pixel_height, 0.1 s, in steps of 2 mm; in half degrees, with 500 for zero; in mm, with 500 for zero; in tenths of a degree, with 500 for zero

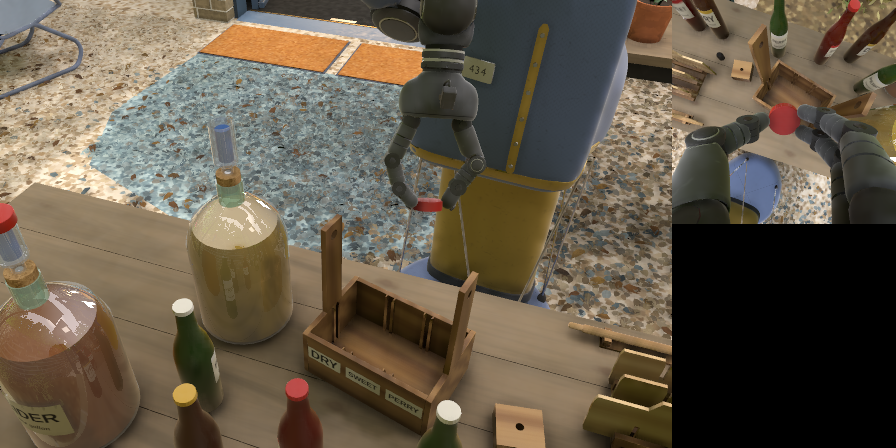R 136 539 706, -7 88 -46, -100 -3 9, 34, tips 0 -30 176, 15 26 177, -15 26 178. Base. Camera 1560, 0 65 76, 100 0 0

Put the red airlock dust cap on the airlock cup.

R400169527502512498485t500511497i500492498m500492497 B500500500
